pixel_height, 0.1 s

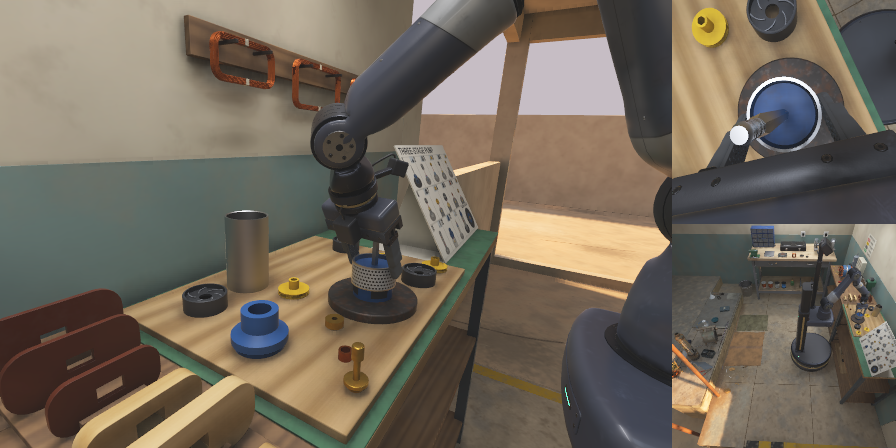R 71 199 532, 30 89 34, 75 0 -66, 73. Base. Camera 281, 1 25 97, 100 -4 0

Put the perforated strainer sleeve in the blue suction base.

R372270066500500500494 B500500500
